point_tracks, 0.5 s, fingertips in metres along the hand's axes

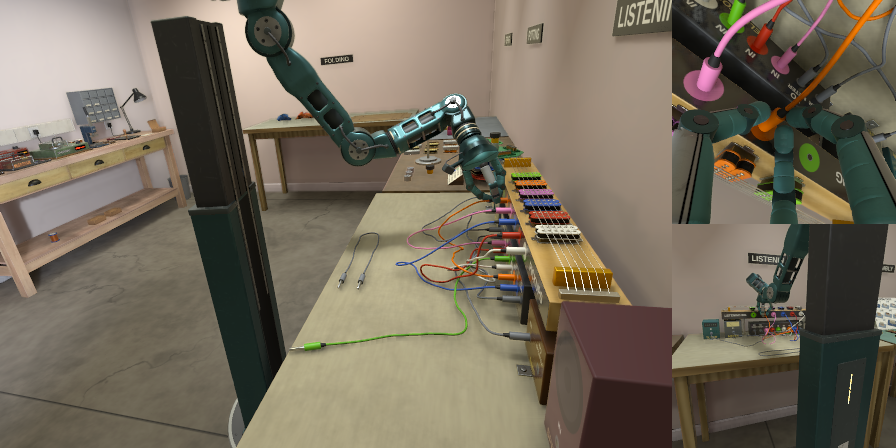R 397 -71 983, 44 87 20, 14 -28 95, 14, tips 0 -23 152, 10 6 151, -10 6 151. Base. Camera 505, -10 -92 -38
0: (474.9, 151.7, 0.960)
1: (494.3, 196.5, 0.967)
2: (490.9, 193.6, 1.000)
3 thumb: (0.000, -0.023, 0.152)
4 index: (0.010, 0.006, 0.151)
5 middle: (-0.010, 0.006, 0.151)
base: (0.000, 0.000, 0.000)

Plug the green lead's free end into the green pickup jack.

0: (453.3, 135.6, 0.934)
1: (472.1, 183.1, 0.937)
2: (470.8, 178.3, 0.981)
4 index: (0.019, 0.011, 0.152)
5 middle: (-0.020, 0.011, 0.152)
